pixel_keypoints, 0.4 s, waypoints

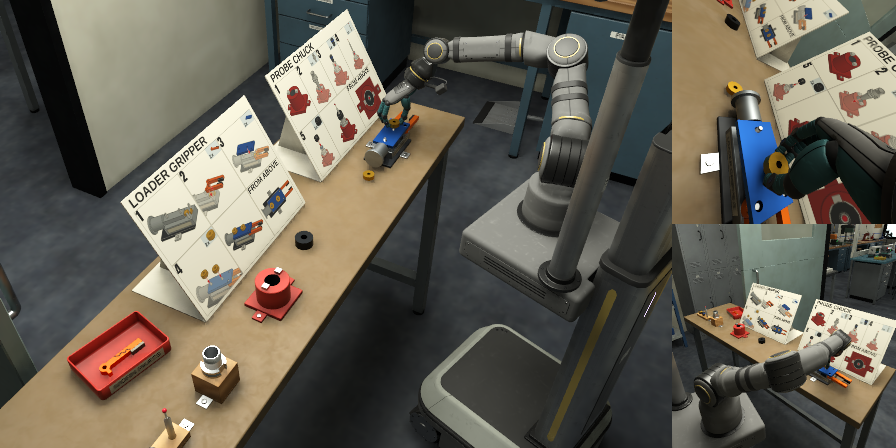R 156 -273 1752, 0 74 67, -98 14 -16, 23, tips 13 21 104, 18 58 105, 3 56 105. Base. Camera 1048, 1 -74 -67

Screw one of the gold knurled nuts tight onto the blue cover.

R560290502562348501551350503t501510497i500494498m500497499
